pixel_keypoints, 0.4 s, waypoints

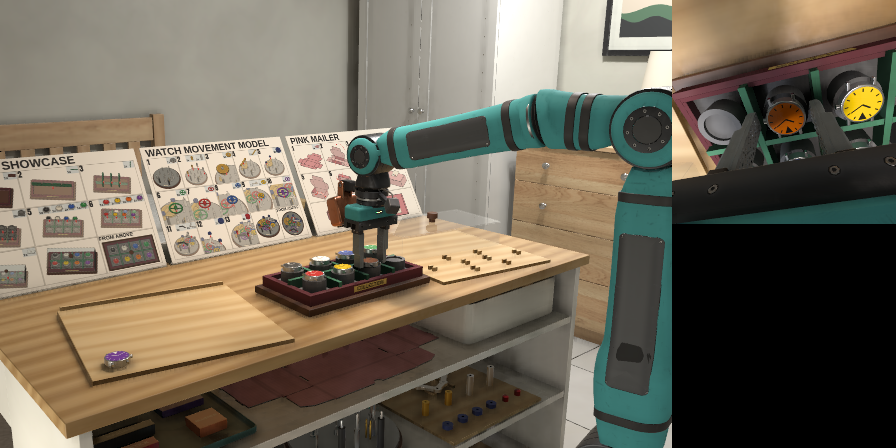R 73 74 1467, -1 97 24, -77 15 -62, 54. Base. Camera 485, 1 -97 -23

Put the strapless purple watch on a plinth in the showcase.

R532453494 B500500500
